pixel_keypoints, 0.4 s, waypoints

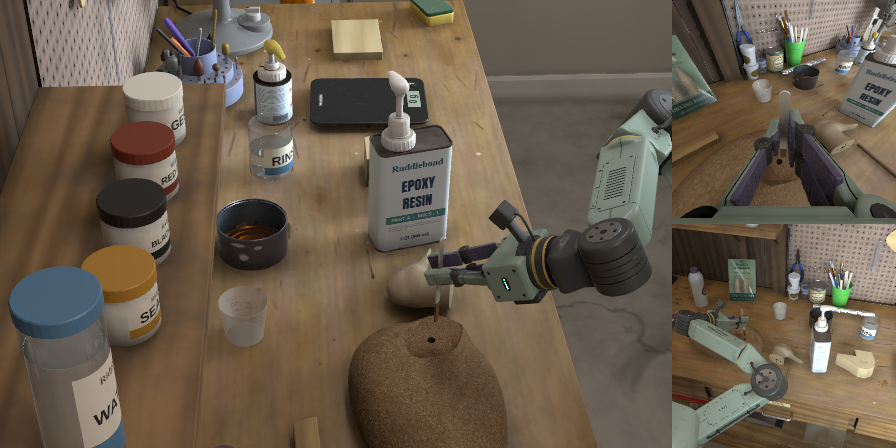R 136 63 1442, -74 10 66, 54 -51 68, 8. Base. Camera 1980, 0 -81 -59

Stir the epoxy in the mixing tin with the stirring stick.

R682561500599579502606566499 B503500500
